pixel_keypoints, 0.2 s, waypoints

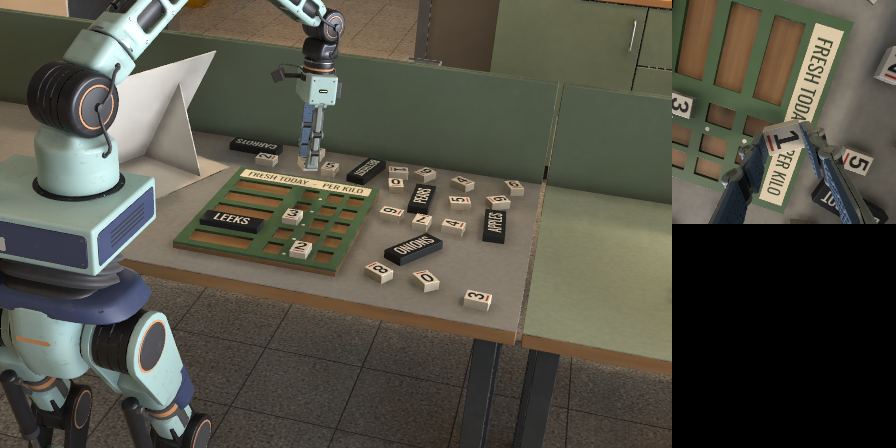R -59 -148 1991, -12 92 37, -31 -39 87, 43. Base. Camera 850, 6 -89 -45

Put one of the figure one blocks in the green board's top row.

R481320492473408494473395491 B500500500
